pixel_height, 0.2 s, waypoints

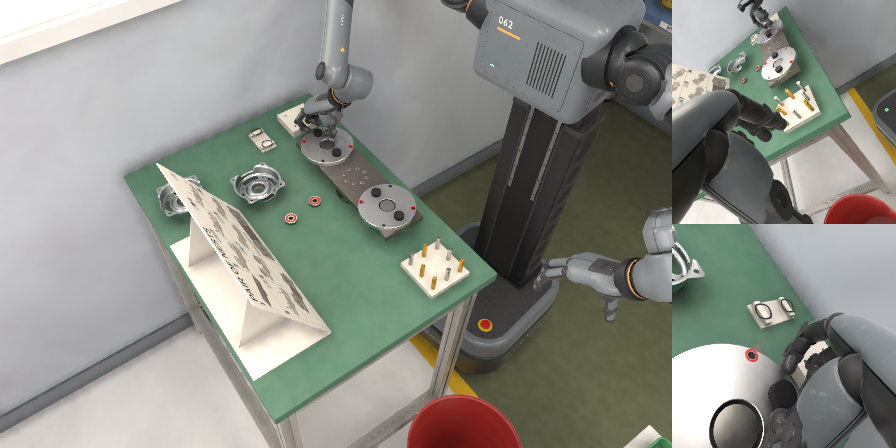R -77 1062 1162, 0 100 1, -89 0 46, 19, tips 17 22 107, 26 71 109, 6 44 75, -13 40 67. L 405 882 536, 0 100 0, 68 0 -73, 96, tips 17 13 122, 29 -106 123, 6 -107 125, -18 -107 121. Base. Camera 1124, -2 78 62, 100 3 0

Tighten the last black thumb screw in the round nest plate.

R316132063499444500501t500500500i499499500m500500499r500500500 L578294242500500500500 B499500500
